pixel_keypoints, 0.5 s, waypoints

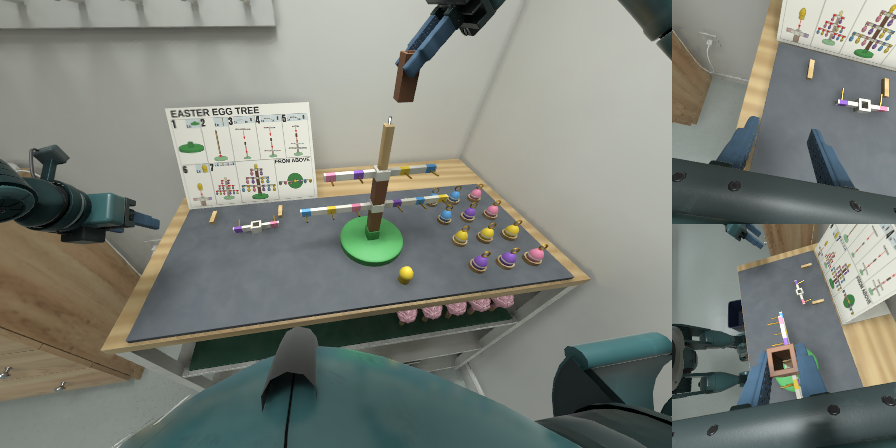R 113 -248 347, -62 61 49, -12 -69 71, 26. L -399 3 444, -8 19 98, 99 -10 10, 56. Base. Camera 1341, 0 -72 -70

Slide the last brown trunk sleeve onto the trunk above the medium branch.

R630146511564276530559272477 L234478500320498500279503500 B500500500
